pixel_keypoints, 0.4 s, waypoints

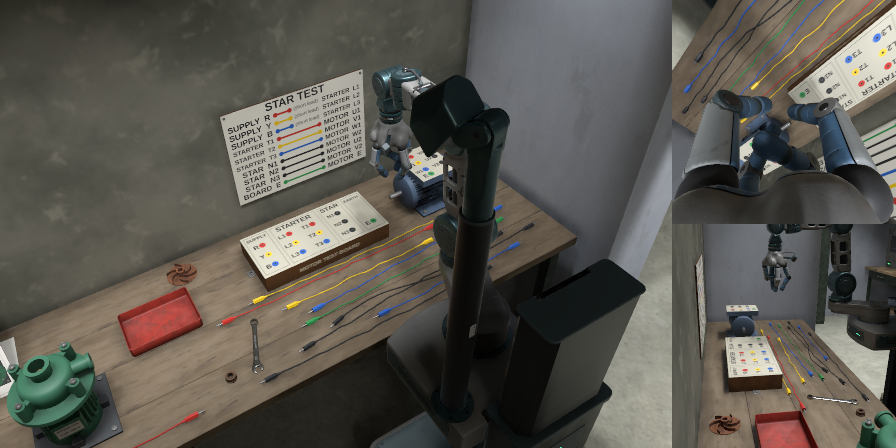R 151 -151 1570, 7 74 67, -56 -53 64, 0, tips 0 -35 157, 20 0 158, 0 -23 98, -20 0 158. Base. Camera 2006, -7 -74 -67

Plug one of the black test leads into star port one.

R537372507539429506537423508t500500500i501500500m500500500r499500500 B500500500
